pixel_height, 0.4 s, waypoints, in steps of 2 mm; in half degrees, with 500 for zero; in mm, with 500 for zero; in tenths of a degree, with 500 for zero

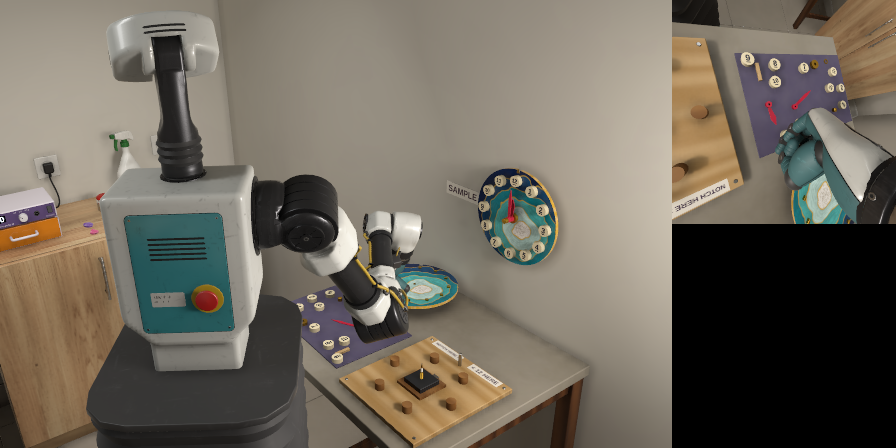R 125 850 1373, 41 91 -5, -87 41 26, 0, tips 21 45 81, 20 45 119, 4 48 120, -13 56 122, -22 38 62. Base. Camera 1729, -1 41 91, 100 4 0

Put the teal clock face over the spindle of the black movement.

R406304436506425481500t500500500i500500500m500500500r500499500l500500501 B500500500
